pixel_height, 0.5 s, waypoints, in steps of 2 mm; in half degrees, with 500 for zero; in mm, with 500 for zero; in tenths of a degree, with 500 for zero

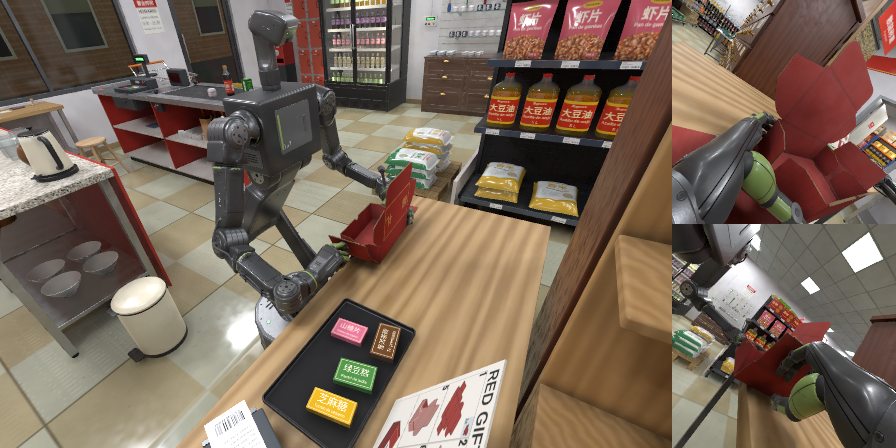R -26 621 730, 52 61 59, 39 -79 47, 26, tips 15 27 124, 24 67 125, 6 67 125, -10 40 66, -21 39 60. L 146 634 978, -50 15 -85, -85 12 52, 96, tips 15 33 109, 22 -125 110, 4 -124 114, -12 -121 113, -29 -120 89. Base. Camera 1477, -4 56 83, 100 7 0

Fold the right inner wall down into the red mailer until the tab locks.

R349239446496489503499t500500500i500500500m500500500r500500500l501500499 L386216419498500503500t498496502i500503502m500500500r500500500l500500500 B500500500
